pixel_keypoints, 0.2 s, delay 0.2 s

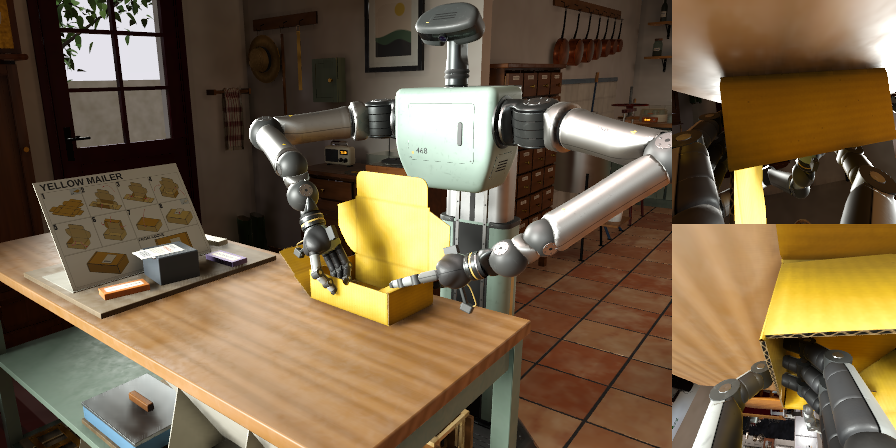R 0 145 1278, 34 92 -21, 67 -8 74, 0, tips 0 -11 144, 23 7 146, 0 4 146, -23 1 142. L 171 130 1256, -78 26 58, -59 2 -81, 106, tips 0 63 145, 23 -63 146, 0 -61 146, -23 -60 147. Base. Camera 510, -3 -97 -25

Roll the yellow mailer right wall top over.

R482523500495596499503592503t500520490i500494498m500486493r500492496 L620573502561597506585587497t500499501i500508501m500502500r500499500 B500500500
